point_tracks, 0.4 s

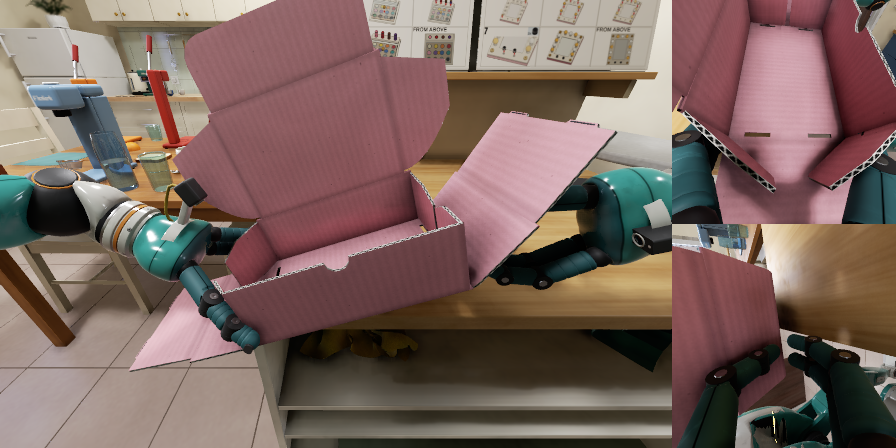R 158 26 265, -89 30 34, 42 82 39, 8, tips 0 -13 145, 12 12 146, -12 12 146. L -80 71 314, 90 40 19, -1 45 -89, 126, tips 0 86 140, 12 -70 146, -12 -69 146. Base. Head 0 30. Camera 1065, 0 -87 -50
0: (632.6, 212.8, 0.224)
1: (482.1, 237.8, 0.260)
2: (487.1, 258.1, 0.271)
3: (0.000, -0.013, 0.145)
4: (0.012, 0.012, 0.146)
5: (-0.012, 0.012, 0.146)
10: (172.0, 242.6, 0.291)
11: (252.9, 327.7, 0.248)
12: (281.9, 248.2, 0.379)
13: (0.000, 0.086, 0.140)
14: (0.012, -0.070, 0.146)
15: (-0.012, -0.069, 0.146)
base: (0.000, 0.000, 0.000)
head: (-0.002, 0.522)

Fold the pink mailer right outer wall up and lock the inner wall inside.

0: (667.9, 219.9, 0.224)
1: (511.4, 241.1, 0.261)
2: (515.6, 263.3, 0.273)
3: (0.000, -0.015, 0.146)
4: (0.012, 0.012, 0.147)
10: (174.4, 244.4, 0.291)
11: (256.6, 328.0, 0.251)
12: (283.1, 249.7, 0.380)
13: (0.000, 0.073, 0.146)
14: (0.012, -0.063, 0.148)
15: (-0.012, -0.062, 0.148)
